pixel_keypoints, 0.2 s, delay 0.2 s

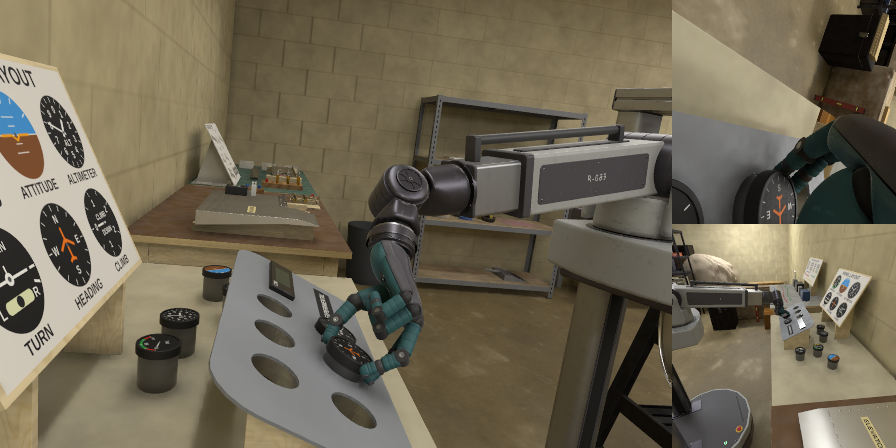R 20 150 599, -72 62 -32, 67 49 -56, 51, tips 16 12 123, 24 79 123, 7 78 123, -8 29 64, -17 31 56. Base. Camera 368, 11 -98 -18

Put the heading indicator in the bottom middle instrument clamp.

R584591500493663502538724498t500499500i500501500m500501500r500501500l501500501 B500500500
